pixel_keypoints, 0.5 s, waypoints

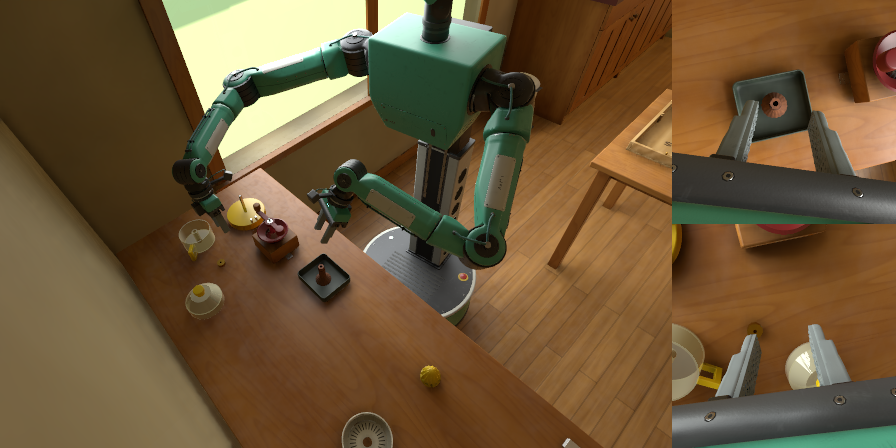R -360 5 1276, 27 74 62, 62 36 -70, 44. L -41 25 1169, -38 72 58, -35 -69 63, 46. Base. Camera 1126, -8 -65 -76

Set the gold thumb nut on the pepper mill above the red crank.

R361474509369514503386516522 L501465500481500500489524500 B500500500
